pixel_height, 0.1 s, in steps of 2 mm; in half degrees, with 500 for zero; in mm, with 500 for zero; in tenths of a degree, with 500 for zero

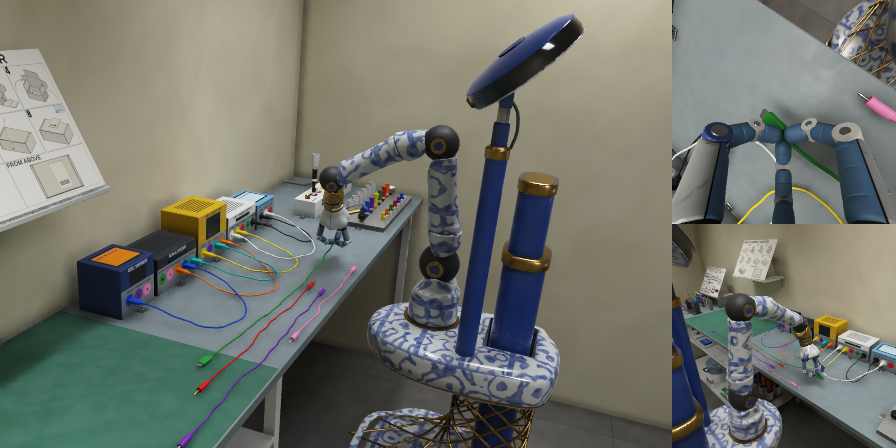R 57 719 1875, 12 91 39, -26 40 -88, 5, tips 0 -12 132, 9 4 132, -9 4 132. Base. Camera 1573, 3 33 94, 100 -8 0

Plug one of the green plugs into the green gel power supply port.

R327235435496477503495t500501500i497499498m503499498 B500500500
